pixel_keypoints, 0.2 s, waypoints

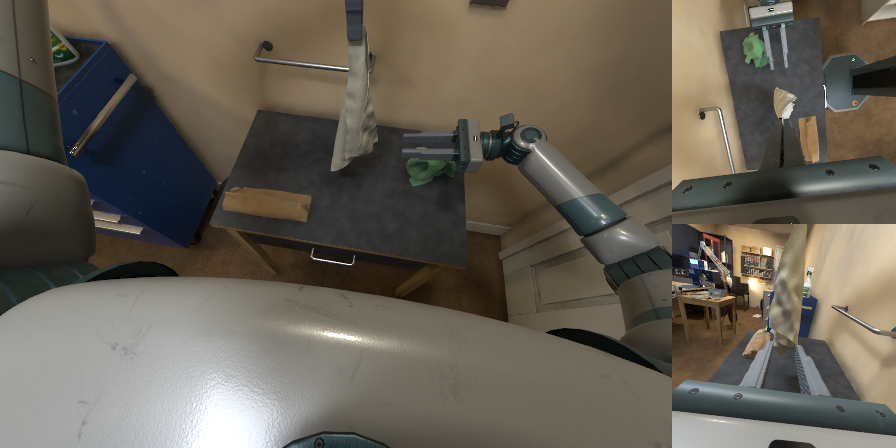R 182 -200 632, -97 -7 22, 16 -90 41, 39. L 32 -325 411, 9 42 90, -15 90 -40, 2. Base. Camera 1471, 0 -41 -91

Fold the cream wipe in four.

L516096500517215497519201502 B500500500
